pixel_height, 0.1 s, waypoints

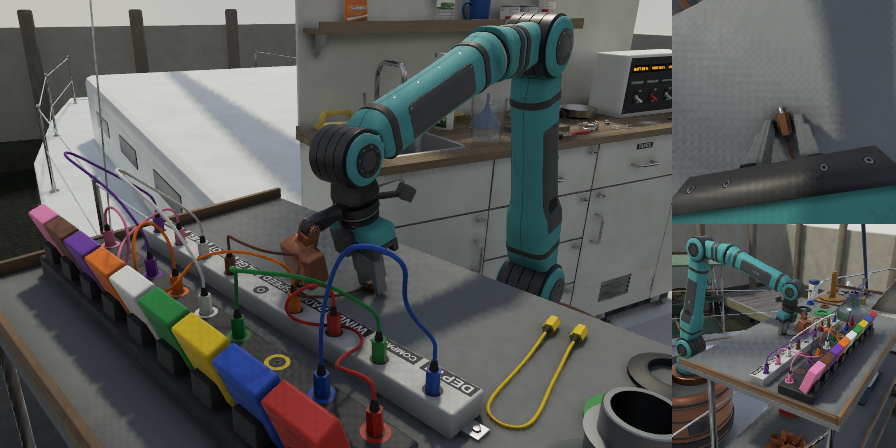R 59 419 800, 20 97 14, 59 0 -81, 28. Camera 436, 0 37 93, 100 0 0

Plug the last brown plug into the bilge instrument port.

R371280017500501501472
